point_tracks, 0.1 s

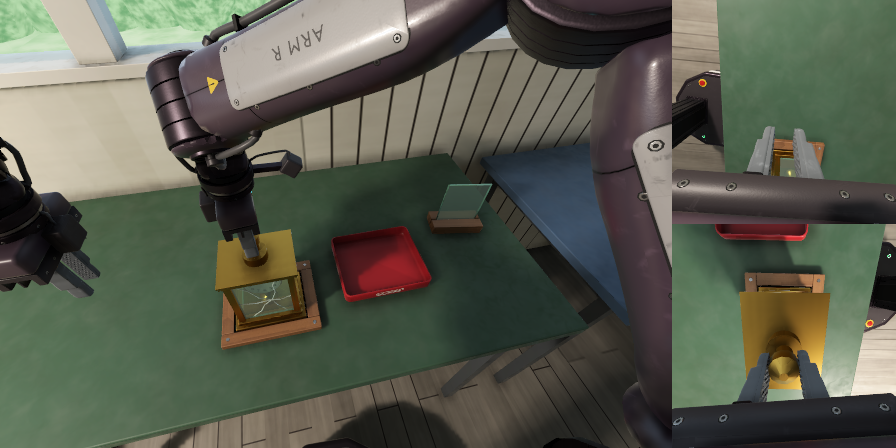R -145 30 494, 0 67 74, 32 71 -63, 29. L -360 81 421, 0 67 74, -22 -72 66, 20. Base. Head -8 48. Camera 601, 0 -67 -74
0: (230.2, 186.1, 0.405)
1: (246.9, 230.2, 0.510)
2: (250.7, 251.9, 0.479)
10: (16.2, 223.6, 0.333)
11: (88.1, 268.4, 0.434)
12: (78.5, 292.1, 0.408)
base: (0.000, 0.000, 0.000)
head: (-0.142, 0.829)

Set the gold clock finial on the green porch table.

0: (231.6, 185.5, 0.403)
1: (246.5, 237.2, 0.497)
2: (253.4, 243.8, 0.488)
10: (16.5, 223.6, 0.332)
11: (88.3, 268.4, 0.434)
12: (78.7, 292.0, 0.408)
head: (-0.140, 0.830)
